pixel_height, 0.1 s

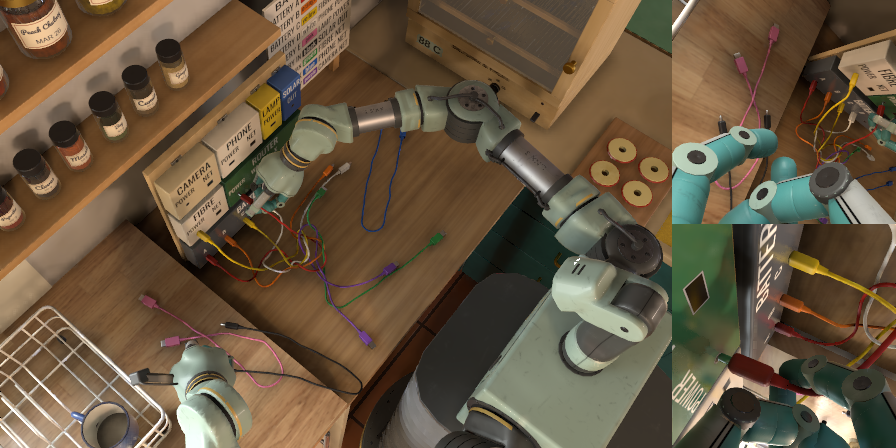R -140 1180 626, -55 78 -28, 57 11 -81, 11, tips 0 28 100, 5 2 143, -6 2 144. L -198 1035 290, -28 77 58, -34 -64 69, 20, tips 0 -28 100, 12 -7 146, -11 -7 146. Base. Camera 1333, 2 89 45, 100 -2 0

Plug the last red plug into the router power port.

R251207153500500500489t500500499i492499496m508499496 L195350298500500500501t500500501i501499499m500500500 B500500500
